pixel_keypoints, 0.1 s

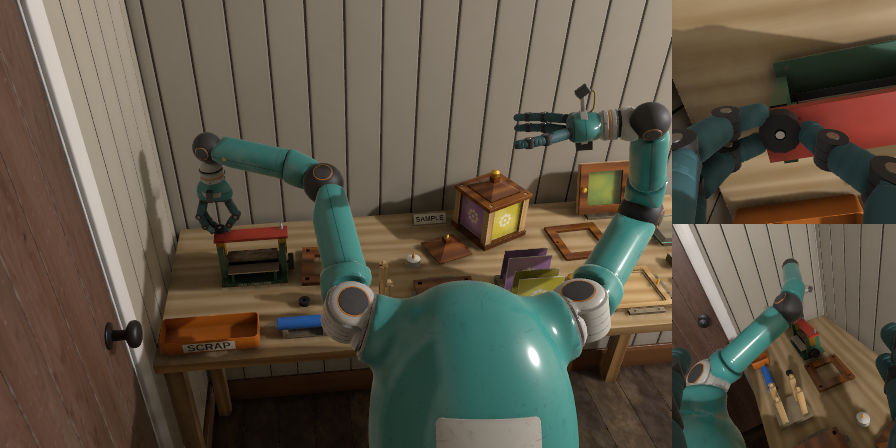R 374 -184 1248, -95 5 30, 25 -43 87, 126, tips 0 -75 146, 12 74 147, -12 74 147. L -302 7 1618, 2 81 58, 99 7 -13, 19, tips 0 18 144, 12 -18 146, -12 -19 146. Base. Camera 1878, -3 -81 -58

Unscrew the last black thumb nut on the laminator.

R747354500 L377445500388500503379504496t500484493i500513496m500512496 B500500500
